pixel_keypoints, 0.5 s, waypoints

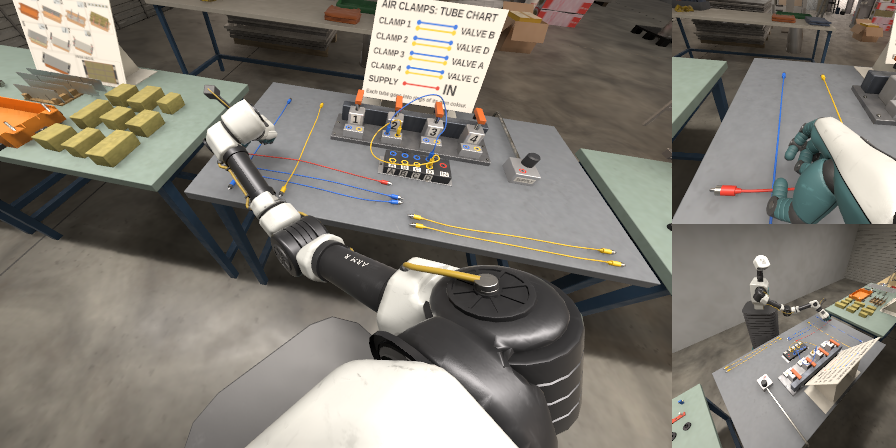R -266 -264 711, -51 26 82, 45 -73 51, 13, tips 17 27 106, 17 67 107, 6 43 74, -10 40 66, -21 39 60. Base. Camera 503, 6 -58 -82

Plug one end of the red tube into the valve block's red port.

R422343539407390514413377524t500499500i499500500m500500500r500500500l500500500 B500500500
